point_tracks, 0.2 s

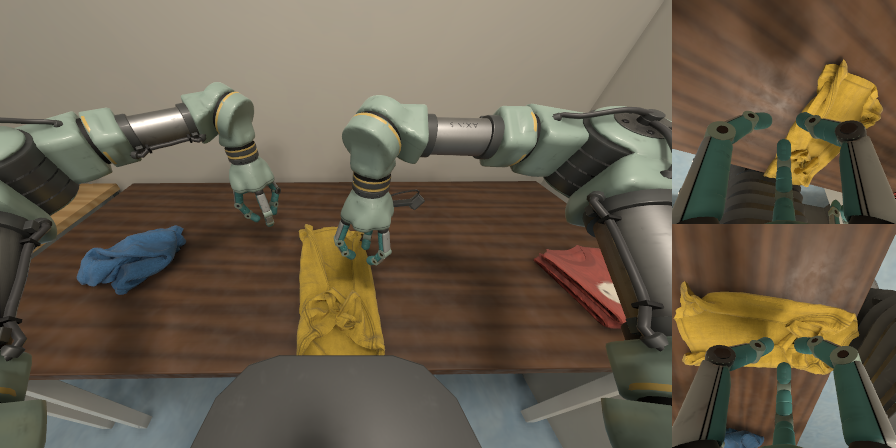R 56 57 462, 0 77 64, -35 60 -72, 29, tips 0 -22 147, 19 11 147, -20 11 147. L -173 -20 555, 9 76 65, 49 -60 63, 33, tips 0 25 147, 21 -12 147, -21 -12 147. Base. Head 0 40. Camera 1293, 0 -76 -65
0: (367.5, 202.8, 0.385)
1: (364.9, 242.8, 0.480)
2: (358.8, 259.2, 0.445)
3: (0.000, -0.022, 0.147)
4: (0.019, 0.011, 0.147)
5: (-0.020, 0.011, 0.147)
10: (248.7, 170.9, 0.477)
11: (272.1, 209.0, 0.571)
12: (257.4, 221.2, 0.538)
13: (0.000, 0.025, 0.147)
14: (0.021, -0.012, 0.147)
15: (-0.021, -0.012, 0.147)
base: (0.000, 0.000, 0.000)
head: (0.000, 0.699)

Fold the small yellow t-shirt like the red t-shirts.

0: (367.7, 200.4, 0.402)
1: (364.8, 237.1, 0.503)
2: (358.0, 257.0, 0.458)
3: (0.000, -0.029, 0.147)
4: (0.025, 0.014, 0.147)
5: (-0.026, 0.014, 0.147)
10: (253.4, 172.1, 0.487)
11: (276.5, 208.2, 0.584)
12: (261.0, 222.5, 0.545)
13: (0.000, 0.029, 0.147)
14: (0.025, -0.014, 0.147)
15: (-0.025, -0.014, 0.147)
